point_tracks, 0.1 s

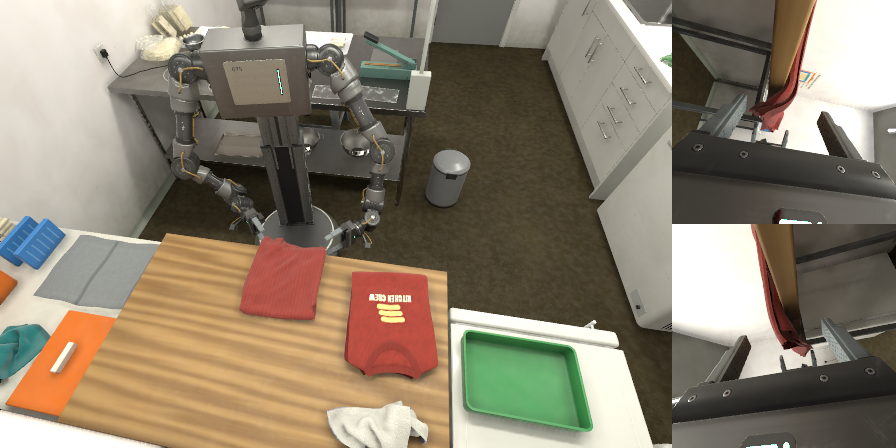R -293 53 1404, 56 65 -52, 3 61 79, 94. L -29 86 1368, -83 47 -32, -3 -60 -80, 94. Base. Camera 1143, -3 -61 -79
0: (250.0, 217.1, 1.465)
1: (260.0, 227.6, 1.358)
2: (265.5, 243.8, 1.449)
10: (352.2, 230.3, 1.406)
11: (326.9, 236.4, 1.323)
12: (328.4, 252.3, 1.413)
base: (0.000, 0.000, 0.000)

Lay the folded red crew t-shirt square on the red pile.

0: (250.7, 217.9, 1.463)
1: (260.8, 228.4, 1.356)
2: (266.3, 244.6, 1.446)
10: (350.7, 230.9, 1.404)
11: (325.3, 237.0, 1.320)
12: (326.8, 252.9, 1.411)
